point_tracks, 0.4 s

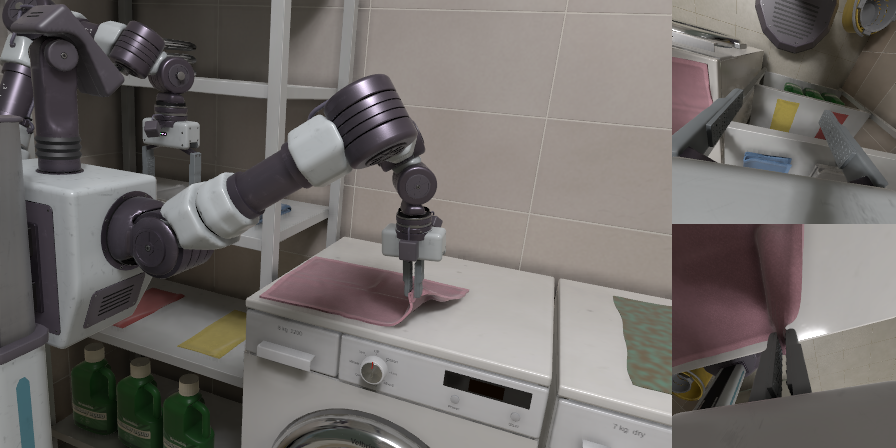R 147 140 984, 4 95 31, 92 8 -38, 8. L -343 -76 1077, -8 96 26, -92 -17 36, 104. Camera 445, 8 -96 -26
0: (412.7, 237.4, 0.946)
1: (405.4, 295.6, 0.989)
2: (419.6, 297.6, 0.979)
10: (170.2, 128.6, 1.046)
11: (147.0, 182.5, 1.099)
12: (195.0, 191.2, 1.055)

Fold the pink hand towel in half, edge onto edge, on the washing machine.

0: (372.5, 200.8, 0.966)
1: (370.1, 258.5, 1.013)
2: (382.3, 259.7, 1.003)
10: (170.3, 128.7, 1.046)
11: (147.2, 182.6, 1.099)
12: (195.1, 191.2, 1.055)
